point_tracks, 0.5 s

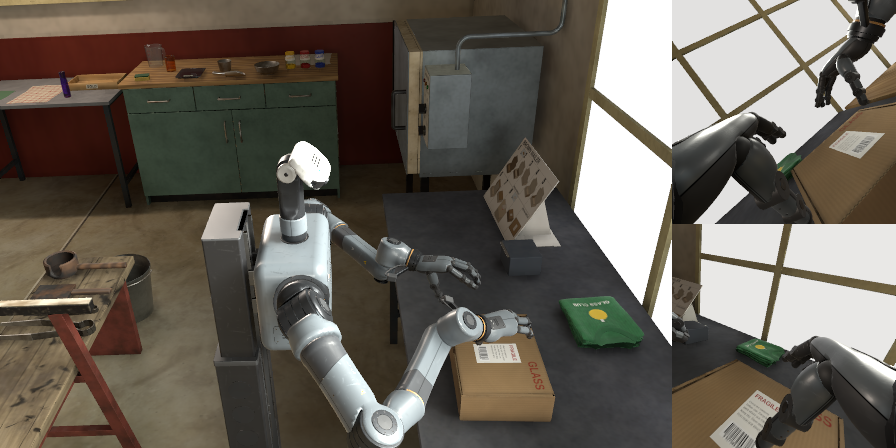R 422 277 1587, 26 50 83, 92 -39 -5, 96, tips 17 -13 122, 29 104 124, 6 107 125, -18 107 121. L 344 189 1758, 62 77 17, -70 45 55, 96, tips 17 12 122, 29 -104 124, 6 -107 125, -18 -106 121. Base. Camera 1210, -4 -87 -48
0: (498.2, 313.7, 1.487)
1: (479.0, 340.1, 1.590)
2: (521.5, 322.9, 1.584)
3: (0.017, -0.013, 0.122)
4: (0.029, 0.104, 0.124)
5: (0.006, 0.107, 0.125)
6: (-0.018, 0.107, 0.121)
10: (431.6, 257.6, 1.738)
11: (440.3, 297.7, 1.790)
12: (473.7, 281.8, 1.726)
13: (0.017, 0.012, 0.122)
14: (0.029, -0.104, 0.124)
15: (0.006, -0.107, 0.125)
16: (-0.018, -0.106, 0.121)
base: (0.000, 0.000, 0.000)

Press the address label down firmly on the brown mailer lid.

0: (496.1, 313.2, 1.443)
1: (478.7, 345.2, 1.537)
2: (521.4, 325.5, 1.535)
4: (0.029, 0.106, 0.124)
5: (0.006, 0.107, 0.124)
10: (438.4, 243.4, 1.747)
11: (441.5, 283.5, 1.805)
12: (477.2, 271.1, 1.744)
13: (0.017, 0.013, 0.122)
14: (0.029, -0.106, 0.124)
16: (-0.018, -0.107, 0.121)
